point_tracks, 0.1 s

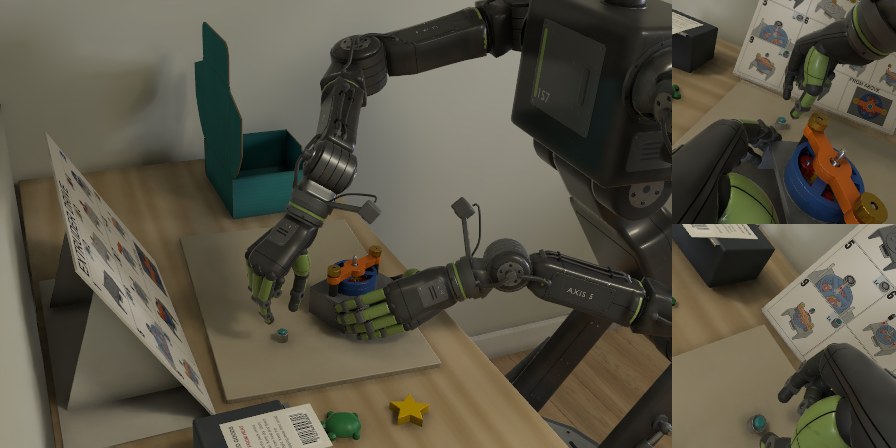R -81 126 1158, -4 88 48, -71 31 -63, 19, tips 15 23 125, 15 70 125, 7 44 74, -10 40 66, -21 39 60. L 50 114 1226, -65 18 74, 68 -32 66, 96, tips 16 15 121, 23 -111 121, 5 -111 124, -12 -103 122, -28 -104 103. Base. Camera 1529, 5 -88 -48
0: (281.0, 238.0, 1.101)
1: (289.8, 303.7, 1.170)
2: (270.2, 313.5, 1.146)
3: (0.015, 0.023, 0.125)
4: (0.015, 0.070, 0.125)
5: (0.007, 0.044, 0.074)
6: (-0.010, 0.040, 0.066)
7: (-0.021, 0.039, 0.060)
10: (422.9, 286.8, 1.137)
11: (390.3, 282.0, 1.265)
12: (342.0, 310.1, 1.188)
13: (0.016, 0.015, 0.121)
14: (0.023, -0.111, 0.121)
15: (0.005, -0.111, 0.124)
16: (-0.012, -0.103, 0.122)
17: (-0.028, -0.104, 0.103)
base: (0.000, 0.000, 0.000)

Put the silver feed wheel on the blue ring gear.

0: (280.6, 249.0, 1.110)
1: (289.0, 313.3, 1.180)
2: (270.3, 323.8, 1.154)
6: (-0.010, 0.040, 0.065)
10: (422.7, 287.4, 1.137)
11: (390.2, 282.1, 1.265)
12: (342.0, 310.6, 1.188)
13: (0.016, 0.004, 0.123)
14: (0.020, -0.097, 0.125)
15: (0.006, -0.097, 0.126)
